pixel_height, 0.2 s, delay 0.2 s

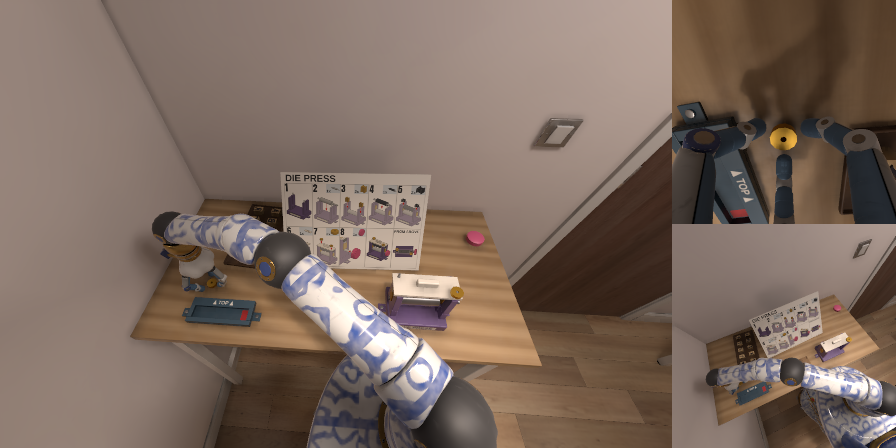R -374 722 388, 0 100 0, 70 0 72, 41, tips 0 -29 146, 24 14 147, -25 14 146. Base. Camera 744, 0 76 65, 100 0 0

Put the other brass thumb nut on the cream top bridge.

R210281017500500500499t500500500i500500500m501500500 B500500500
